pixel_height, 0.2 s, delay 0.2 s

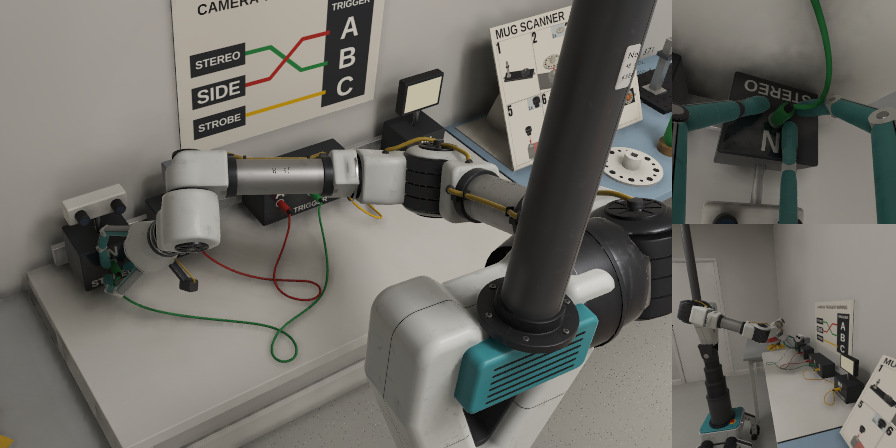R -306 949 988, -53 73 42, -80 -27 -54, 23, tips 0 -23 198, 14 12 198, -7 11 196. Camera 995, 4 64 77, 100 -7 0

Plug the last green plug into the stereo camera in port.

R120270071496500495538t500491501i512504502m462510504
